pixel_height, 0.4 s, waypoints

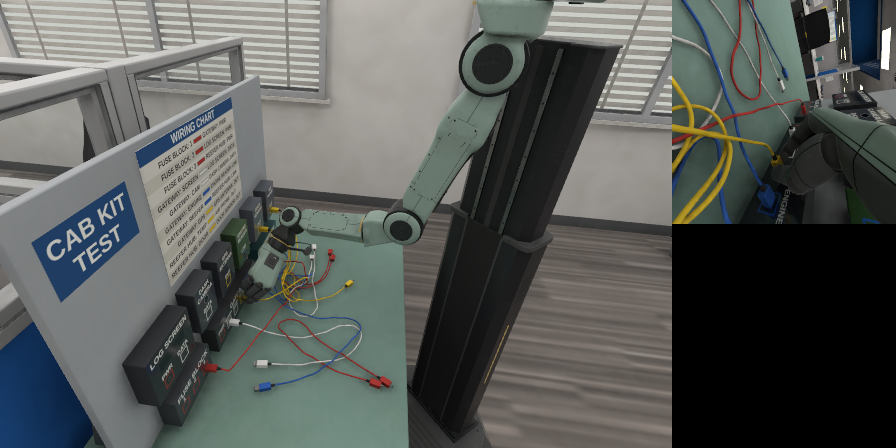R -231 763 802, -60 80 1, -2 0 -100, 1, tips 22 43 148, 22 71 150, 8 55 75, -13 51 67. Base. Camera 816, 2 53 85, 100 -4 0

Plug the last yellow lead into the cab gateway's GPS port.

R244294051500496500500t502536483i506464482m500500500r500500500
